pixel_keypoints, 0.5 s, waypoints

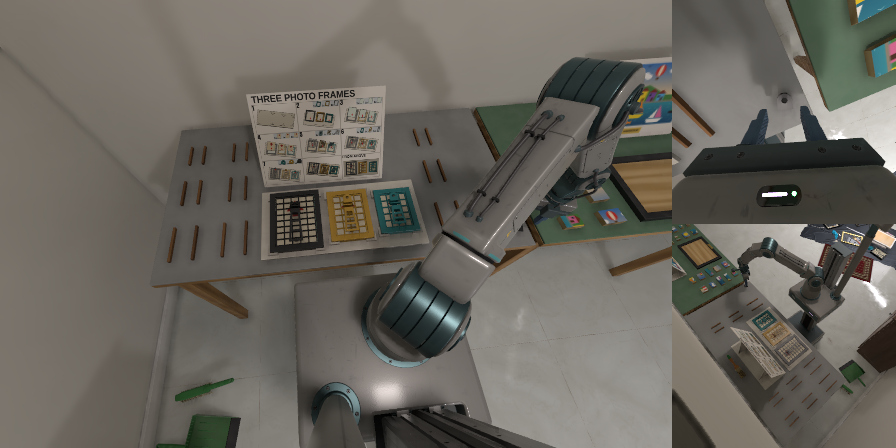R 592 -19 851, 1 47 88, 96 23 -13, 46. Base. Head -6 62. Camera 799, 0 -47 -88

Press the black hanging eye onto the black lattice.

R717457501679486501702493501 B500500500
